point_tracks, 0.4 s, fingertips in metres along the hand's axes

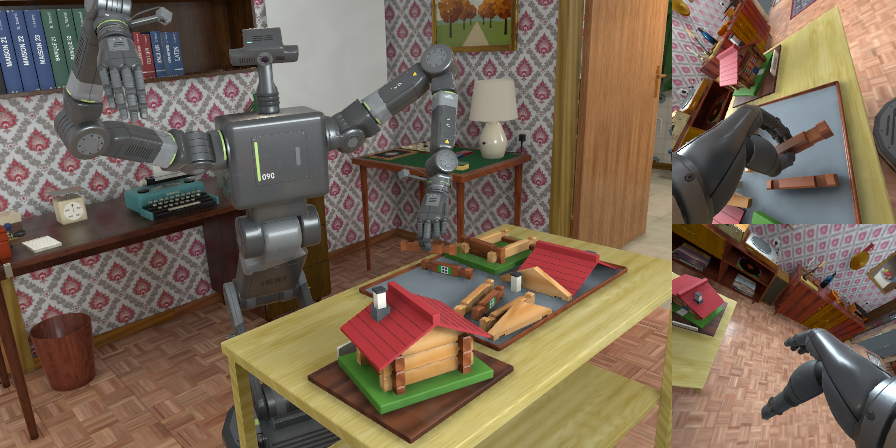R -377 -216 1105, 7 95 31, 38 26 -89, 96, tips 15 -12 123, 21 106 124, 4 106 125, -13 107 122, -28 104 102. L 244 55 1544, 7 95 30, 39 -30 87, 13, tips 15 -31 124, 24 -58 126, 7 -60 125, -10 -40 59, -21 -40 54. Base. Camera 1445, -7 -95 -31
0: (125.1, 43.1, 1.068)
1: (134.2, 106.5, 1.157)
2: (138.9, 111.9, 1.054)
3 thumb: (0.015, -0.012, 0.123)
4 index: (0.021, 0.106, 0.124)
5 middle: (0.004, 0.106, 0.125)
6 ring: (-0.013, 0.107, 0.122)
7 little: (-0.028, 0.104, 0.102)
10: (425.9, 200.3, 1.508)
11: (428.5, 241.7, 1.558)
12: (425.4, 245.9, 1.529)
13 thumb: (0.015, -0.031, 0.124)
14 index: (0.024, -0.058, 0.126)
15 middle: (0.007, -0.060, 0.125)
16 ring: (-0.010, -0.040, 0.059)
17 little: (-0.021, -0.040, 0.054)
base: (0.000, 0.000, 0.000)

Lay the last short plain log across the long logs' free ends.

0: (125.0, 43.0, 1.069)
1: (134.1, 106.4, 1.157)
2: (138.8, 111.7, 1.054)
10: (454.6, 185.3, 1.548)
11: (456.2, 226.9, 1.592)
12: (453.5, 229.1, 1.576)
13 thumb: (0.016, -0.045, 0.120)
14 index: (0.022, -0.050, 0.123)
15 middle: (0.006, -0.054, 0.122)
16 ring: (-0.011, -0.042, 0.056)
17 little: (-0.021, -0.041, 0.052)
